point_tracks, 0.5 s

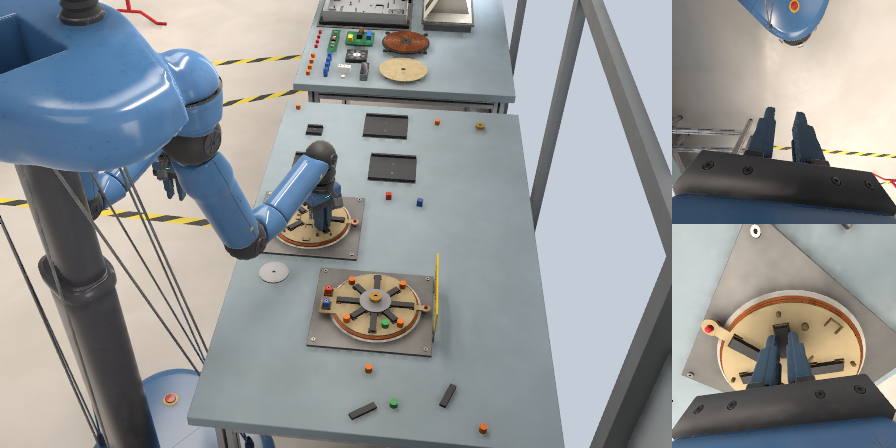R -37 -2 1960, 0 76 65, -78 41 -47, 14. L -456 -86 2077, 0 76 65, -97 -16 18, 25. Base. Camera 2174, 0 -76 -65
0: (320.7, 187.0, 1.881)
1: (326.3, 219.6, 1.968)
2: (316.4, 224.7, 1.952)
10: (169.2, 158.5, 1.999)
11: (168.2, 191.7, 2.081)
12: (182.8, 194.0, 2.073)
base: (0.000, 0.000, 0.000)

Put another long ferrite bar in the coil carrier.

0: (320.6, 184.1, 1.871)
1: (327.9, 216.2, 1.959)
2: (314.7, 223.0, 1.938)
10: (169.2, 158.5, 1.999)
11: (168.3, 191.6, 2.081)
12: (182.8, 194.0, 2.073)
